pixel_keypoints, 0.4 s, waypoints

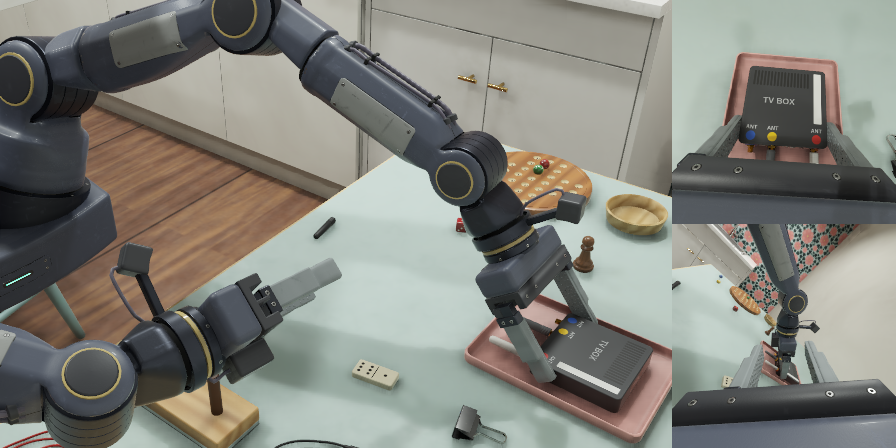R -22 56 721, 75 -35 56, 42 -40 -81, 50. L 254 132 855, 50 86 10, -63 43 -65, 99. Camera 606, 0 -83 -55

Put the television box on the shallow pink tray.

R368669500461606500491568500 L675539499700726495749632504
